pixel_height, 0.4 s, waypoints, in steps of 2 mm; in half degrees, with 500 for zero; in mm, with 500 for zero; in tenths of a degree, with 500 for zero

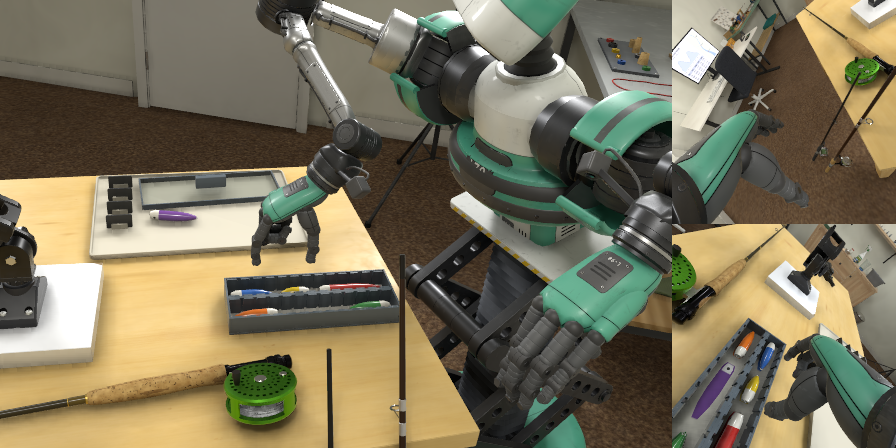R -30 619 915, 0 100 0, -98 0 -19, 48, tips 15 4 125, 15 90 126, 6 44 74, -10 40 66, -21 39 60. L 258 461 524, 0 100 -1, 88 0 48, 96, tips 15 12 123, 21 -106 124, 4 -106 125, -13 -107 122, -28 -104 102. Base. Camera 1428, 4 52 86, 100 -9 0

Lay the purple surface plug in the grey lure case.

R217207414500508500516t500489500i500509500m500500499r500500500l500500500 L551363484500500499500 B500500500
